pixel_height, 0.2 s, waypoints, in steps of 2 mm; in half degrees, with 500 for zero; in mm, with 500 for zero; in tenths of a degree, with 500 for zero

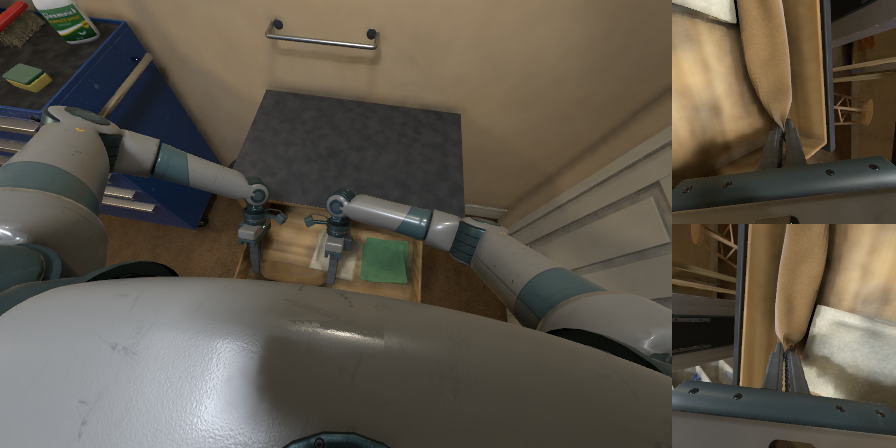R -14 784 163, -11 76 -64, 13 65 75, 5. L -254 786 202, -11 76 -63, -13 -64 -75, 6. Base. Camera 1472, 0 91 41, 100 0 0

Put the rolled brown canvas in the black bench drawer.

R330281337498500501500 L257270336499500500499
